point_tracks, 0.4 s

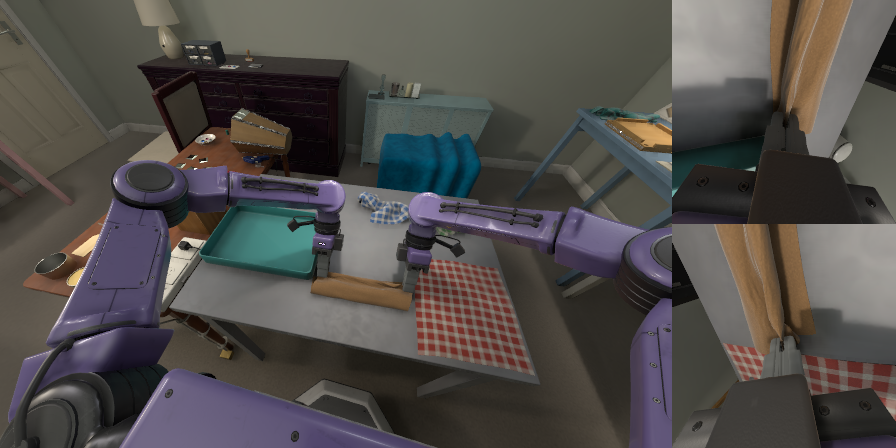R 193 165 596, -8 93 36, 17 -34 92, 3. L -36 132 626, -9 93 35, -17 34 -93, 5. Base. Camera 589, 0 -66 -75
0: (417.2, 244.8, 0.553)
1: (408.1, 287.7, 0.586)
2: (406.9, 282.5, 0.607)
10: (325.4, 230.7, 0.584)
11: (321.2, 272.6, 0.614)
12: (323.3, 267.8, 0.638)
base: (0.000, 0.000, 0.000)

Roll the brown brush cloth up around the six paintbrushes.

0: (417.2, 244.4, 0.555)
1: (408.2, 287.4, 0.587)
2: (407.1, 282.1, 0.609)
10: (325.4, 230.7, 0.584)
11: (321.2, 272.5, 0.615)
12: (323.2, 267.8, 0.638)
